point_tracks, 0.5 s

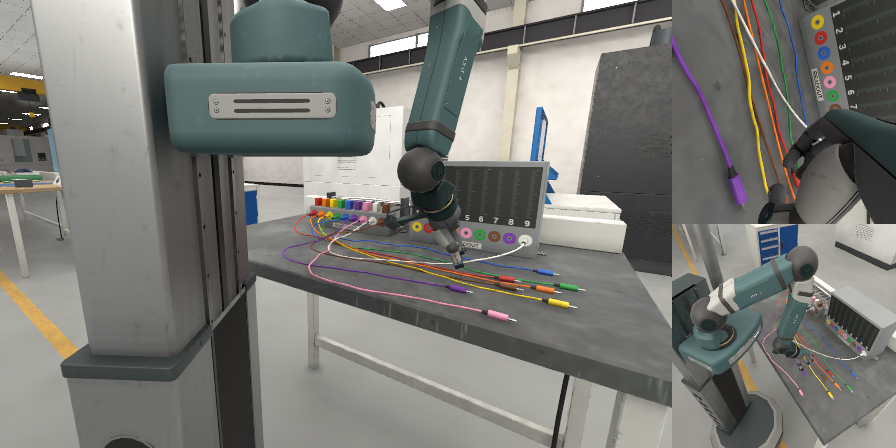R 256 87 636, 41 91 -2, 35 -14 93, 11, tips 17 28 107, 17 66 108, 6 43 74. Base. Camera 260, 0 -98 -20
0: (435.7, 212.2, 0.639)
1: (460.7, 267.8, 0.622)
2: (460.4, 263.7, 0.651)
3: (0.017, 0.028, 0.107)
4: (0.017, 0.066, 0.108)
5: (0.006, 0.043, 0.074)
base: (0.000, 0.000, 0.000)

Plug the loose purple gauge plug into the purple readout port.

0: (430.8, 218.3, 0.624)
1: (453.8, 276.1, 0.611)
2: (454.9, 271.0, 0.639)
3: (0.017, 0.029, 0.107)
5: (0.006, 0.044, 0.073)
